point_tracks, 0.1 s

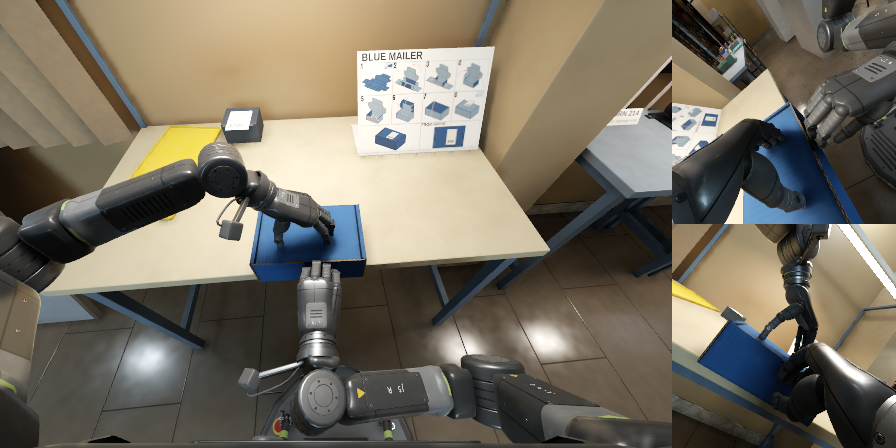R -49 124 538, -3 -12 99, -2 -99 -12, 21, tips 15 30 124, 21 66 125, 4 67 125, -13 67 121, -27 69 109. L -70 36 549, 1 60 80, -99 8 -5, 84, tips 15 3 124, 21 -96 126, 4 -96 125, -12 -97 121, -28 -97 106. Base. Head 0 49. Camera 1337, 0 -60 -80
0: (307.1, 306.9, 0.419)
1: (312.1, 290.8, 0.541)
2: (311.4, 272.0, 0.536)
3: (0.015, 0.030, 0.124)
4: (0.021, 0.066, 0.125)
5: (0.004, 0.067, 0.125)
6: (-0.013, 0.067, 0.121)
7: (-0.027, 0.069, 0.109)
10: (295.2, 202.5, 0.453)
11: (278.4, 241.8, 0.546)
12: (326.5, 237.6, 0.552)
13: (0.015, 0.003, 0.124)
14: (0.021, -0.096, 0.126)
15: (0.004, -0.096, 0.125)
16: (-0.012, -0.097, 0.121)
17: (-0.028, -0.097, 0.106)
base: (0.000, 0.000, 0.000)
head: (0.001, 0.851)

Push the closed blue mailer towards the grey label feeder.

0: (307.2, 306.6, 0.419)
1: (312.2, 291.3, 0.541)
2: (311.4, 271.2, 0.536)
3: (0.015, 0.026, 0.124)
4: (0.021, 0.066, 0.126)
5: (0.004, 0.066, 0.125)
10: (295.2, 202.4, 0.453)
11: (278.4, 241.6, 0.546)
12: (326.5, 237.4, 0.552)
13: (0.015, 0.002, 0.124)
14: (0.021, -0.095, 0.126)
16: (-0.013, -0.098, 0.121)
17: (-0.028, -0.098, 0.105)
